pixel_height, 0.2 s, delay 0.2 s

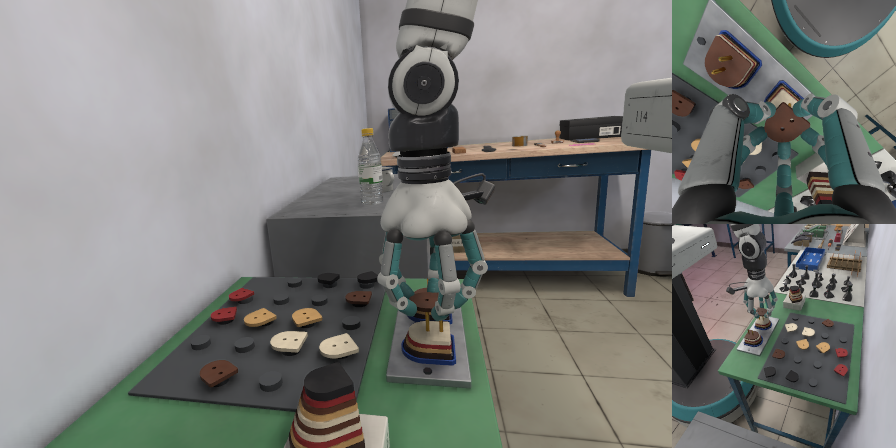R 96 224 449, 0 100 0, -44 0 -90, 43, tips 0 -29 146, 29 -10 146, 18 24 146, -17 24 146, -28 -9 146. Base. Camera 303, -2 26 97, 100 9 0

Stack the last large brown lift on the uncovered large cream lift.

R428298077500500500485t500509496i488504495m495488495r505490496l512504495 B500500500
